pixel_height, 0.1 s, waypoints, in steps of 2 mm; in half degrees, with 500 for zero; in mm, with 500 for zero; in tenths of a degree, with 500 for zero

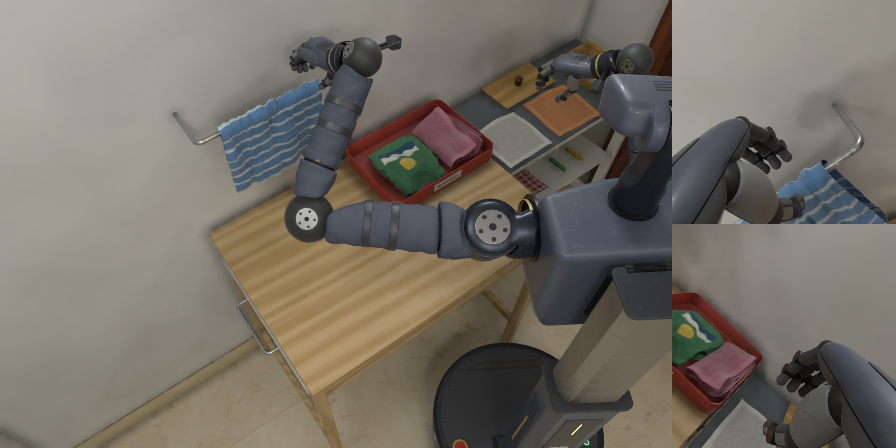R 467 975 1080, -20 96 19, -70 -28 66, 39, tips 15 19 124, 21 74 125, 4 74 125, -13 75 122, -28 77 110. L -106 784 967, -32 92 24, 51 38 -78, 37, tips 15 -21 125, 21 -73 125, 4 -73 125, -12 -73 122, -28 -75 109. Base. Camera 2099, -7 81 58, 100 8 0

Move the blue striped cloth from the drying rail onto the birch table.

R549090561500500500501t501500500i500499500m500500500r500500500l500499500 L315074651499500500501t500500500i499500500m500500500r500499500l500500500 B501500500
